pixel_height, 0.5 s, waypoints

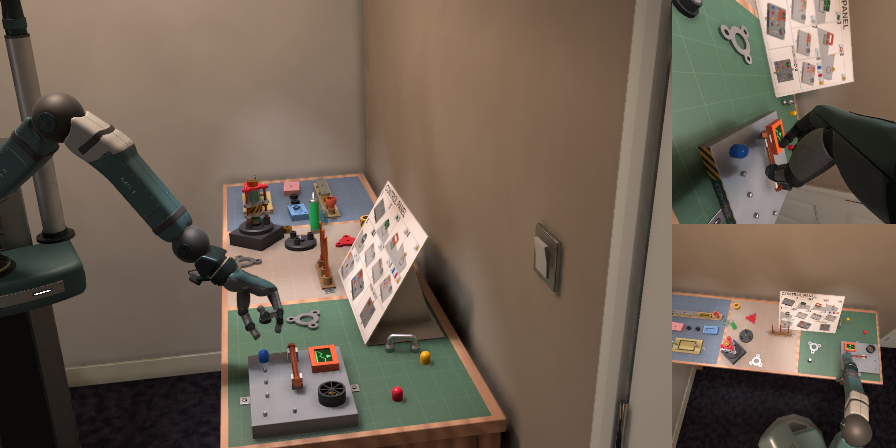R -175 759 1350, 23 85 -47, 91 -1 42, 18, tips 15 24 124, 16 70 125, 6 44 74. Base. Camera 867, -1 36 93, 100 4 0

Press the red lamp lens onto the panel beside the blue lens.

R277324126502504502501t500500500i500500500m500500500 B500500500
